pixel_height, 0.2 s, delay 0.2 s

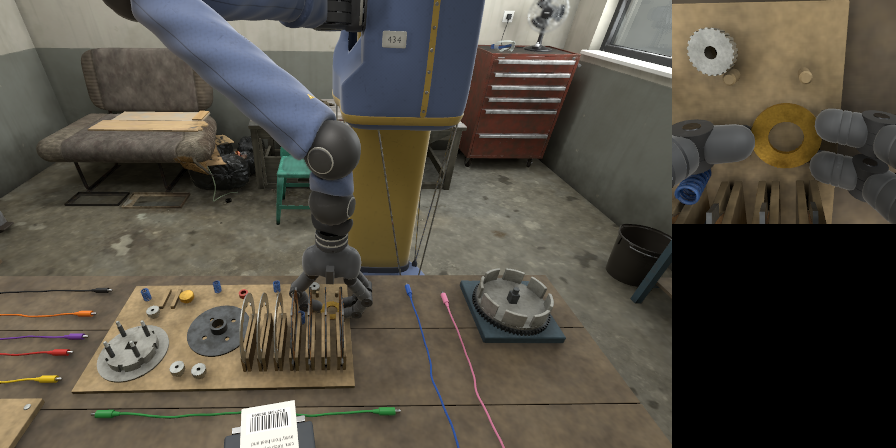R -2 568 502, 0 100 -1, 100 0 -5, 36, tips 0 -30 158, 15 29 160, -15 28 160. Base. Camera 579, 1 57 82, 100 -1 0

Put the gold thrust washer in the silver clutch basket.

R337289054500500500485t500503499i500499499m500497500 B500500500
